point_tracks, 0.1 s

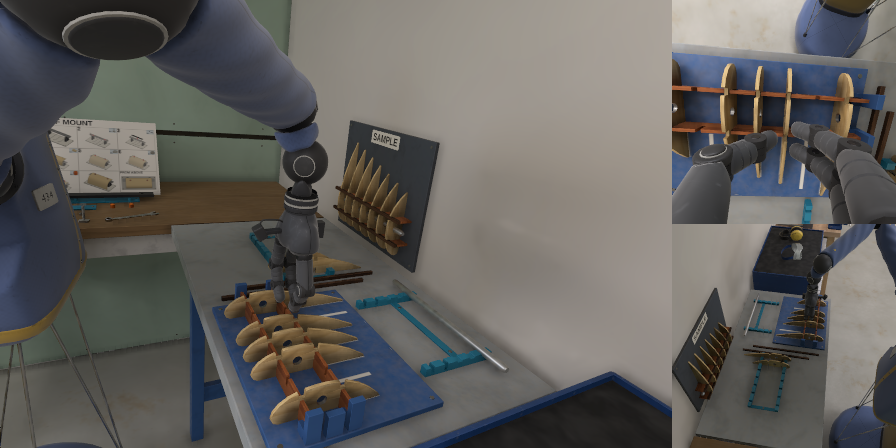R -86 139 780, -13 93 35, -46 -37 81, 16, tips 0 -20 176, 15 18 178, -15 18 178. Base. Camera 497, 11 -94 -32
0: (296.2, 238.3, 0.738)
1: (293.6, 300.3, 0.766)
2: (286.8, 290.7, 0.795)
3: (0.000, -0.020, 0.176)
4: (0.015, 0.018, 0.178)
5: (-0.015, 0.018, 0.178)
base: (0.000, 0.000, 0.000)

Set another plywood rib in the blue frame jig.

0: (297.5, 228.2, 0.790)
1: (295.0, 286.7, 0.818)
2: (288.6, 278.1, 0.847)
4: (0.015, 0.019, 0.178)
